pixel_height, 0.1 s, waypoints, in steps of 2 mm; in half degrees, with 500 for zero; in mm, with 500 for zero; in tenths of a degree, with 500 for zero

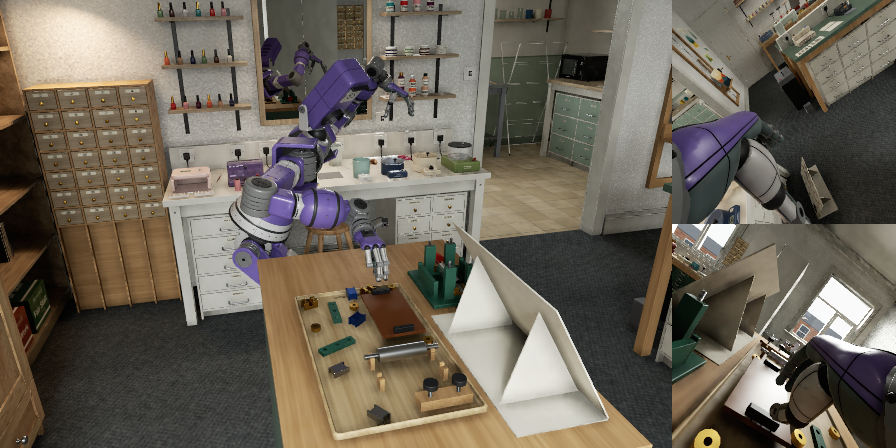R 103 640 1199, 11 86 -49, 18 -50 -84, 24, tips 15 28 124, 23 67 125, 6 67 126, -10 40 66. L 259 375 2160, 0 100 0, -97 0 -24, 96, tips 15 12 123, 21 -106 124, 4 -106 125, -13 -107 122. Base. Camera 1580, -1 37 93, 100 2 0

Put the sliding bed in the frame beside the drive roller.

R379288451501499501501t500500500m500500500r500500500 L398113603500501500500 B499500500
